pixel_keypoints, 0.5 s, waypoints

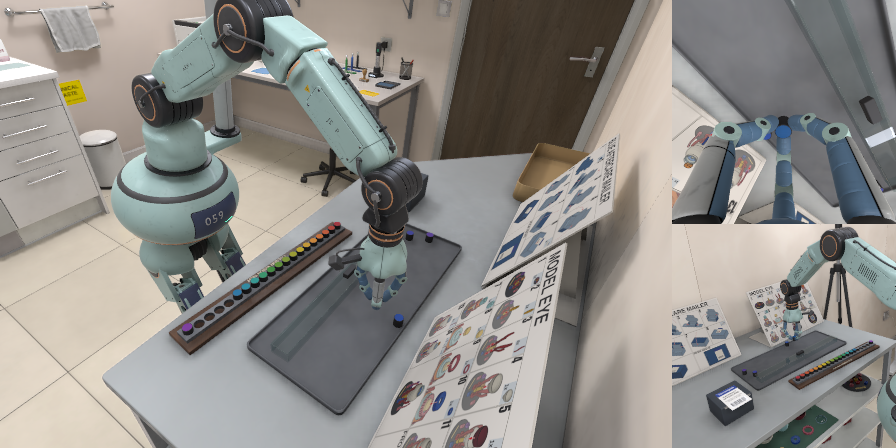R 81 144 727, -3 81 58, 19 -57 80, 14, tips 0 -16 146, 13 7 146, -13 7 146. Base. Camera 604, 2 -81 -58

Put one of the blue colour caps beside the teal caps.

R481520489479597499484586483t500511494i484491490m516491490 B500500500
